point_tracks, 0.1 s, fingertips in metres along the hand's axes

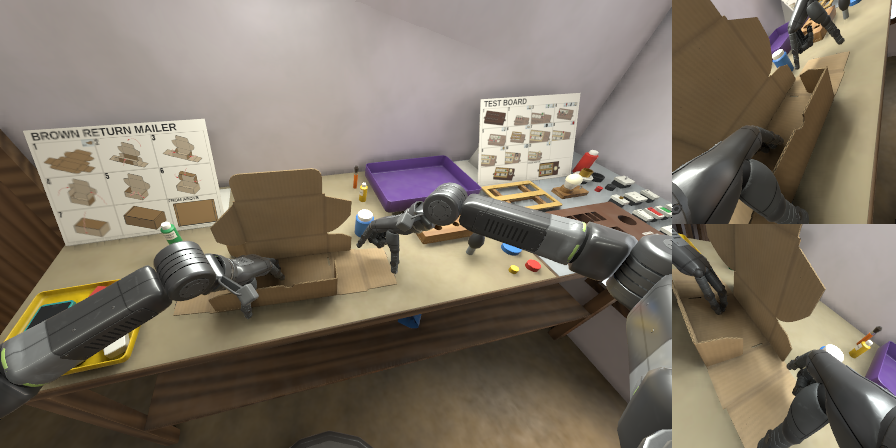R 102 81 650, -17 85 49, -66 -47 58, 71, tips 15 -12 123, 16 106 124, 6 43 75, -10 40 66, -21 39 60. L -165 161 588, 4 76 65, -46 60 -66, 96, tips 15 7 123, 21 -105 124, 3 -108 125, -13 -106 122, -28 -104 102. Base. Camera 542, 2 -73 -69
0: (388.0, 213.7, 0.591)
1: (389.3, 264.9, 0.623)
2: (362.2, 245.4, 0.676)
3 thumb: (0.015, -0.012, 0.123)
4 index: (0.016, 0.106, 0.124)
5 middle: (0.006, 0.043, 0.075)
6 ring: (-0.010, 0.040, 0.066)
7 little: (-0.021, 0.039, 0.060)
10: (249.9, 258.4, 0.509)
11: (246.1, 313.9, 0.549)
12: (278.5, 274.6, 0.626)
13 thumb: (0.015, 0.007, 0.123)
14 index: (0.021, -0.105, 0.124)
15 middle: (0.003, -0.108, 0.125)
16 ring: (-0.013, -0.106, 0.122)
17 little: (-0.028, -0.104, 0.102)
base: (0.000, 0.000, 0.000)

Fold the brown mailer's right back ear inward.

0: (382.1, 206.4, 0.610)
1: (382.5, 257.2, 0.637)
2: (357.3, 238.6, 0.694)
3 thumb: (0.015, -0.012, 0.124)
4 index: (0.016, 0.107, 0.124)
7 little: (-0.021, 0.038, 0.059)
10: (252.3, 262.3, 0.523)
11: (246.2, 318.7, 0.554)
12: (279.0, 281.2, 0.636)
13 thumb: (0.014, 0.007, 0.124)
14 index: (0.021, -0.106, 0.124)
15 middle: (0.006, -0.104, 0.127)
17 little: (-0.028, -0.104, 0.103)
